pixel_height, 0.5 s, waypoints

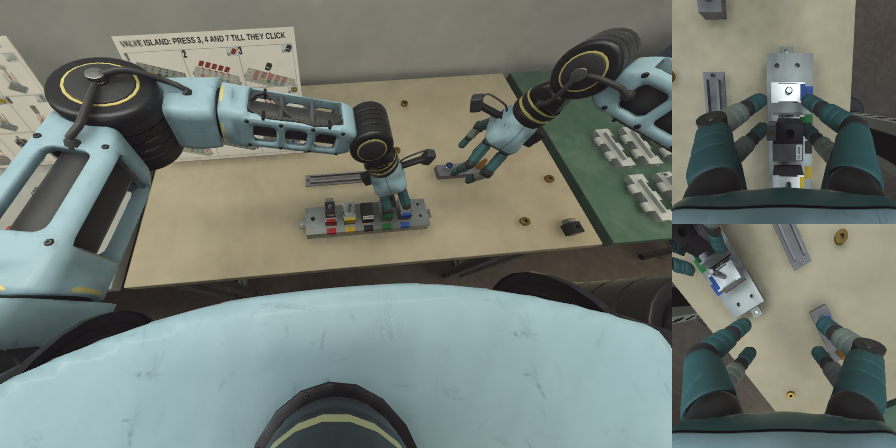R 293 403 328, -20 98 9, 40 0 92, 67, tips 19 -42 131, 19 42 131, -19 41 131, -19 -41 131. L 144 462 271, 42 91 3, 7 0 -100, 35, tips 19 26 131, 19 -26 131, -19 -26 131, -19 27 131. Base. Camera 568, 0 92 40, 100 0 0

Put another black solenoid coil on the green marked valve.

R466159165500500500501t500500500i500500500m500500500r500501500 L394198093500500500501t500500500i500500500m500517495r500482495 B500500500
